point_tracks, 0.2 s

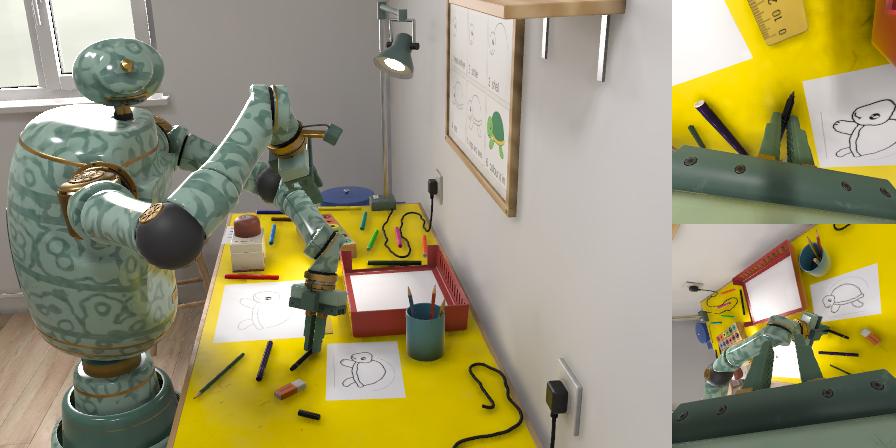R -36 -63 1319, 34 59 73, 6 77 -64, 27. L -48 250 1497, -12 99 4, 88 13 -46, 9. Base. Camera 769, -4 -94 -35
0: (289.1, 144.6, 1.231)
1: (314.4, 179.0, 1.334)
2: (315.5, 198.2, 1.304)
10: (318.7, 287.0, 1.492)
11: (317.9, 346.0, 1.490)
12: (305.7, 343.1, 1.504)
base: (0.000, 0.000, 0.000)

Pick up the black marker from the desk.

0: (293.4, 151.3, 1.246)
1: (318.1, 184.8, 1.349)
2: (319.3, 204.0, 1.319)
10: (320.7, 268.8, 1.494)
11: (318.2, 327.7, 1.485)
12: (309.5, 326.2, 1.494)
